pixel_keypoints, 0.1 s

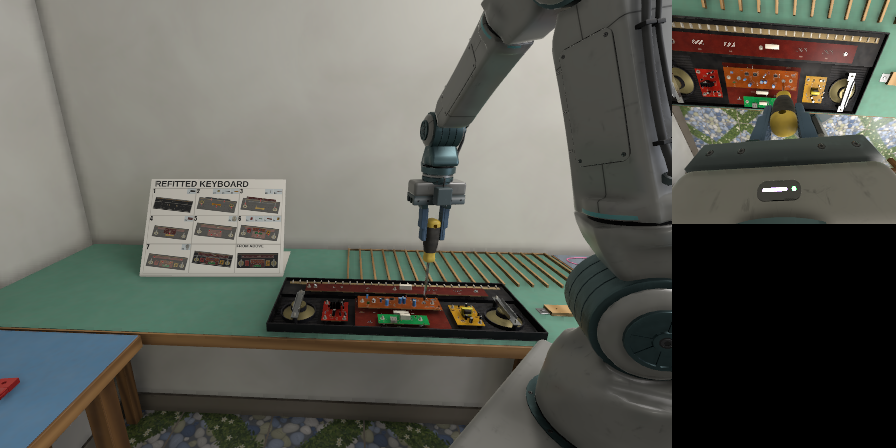R 213 23 725, 0 95 31, 99 -3 10, 31. Base. Camera 445, 1 -95 -30

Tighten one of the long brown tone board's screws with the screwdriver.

R599439505584518506603518503 B500500500
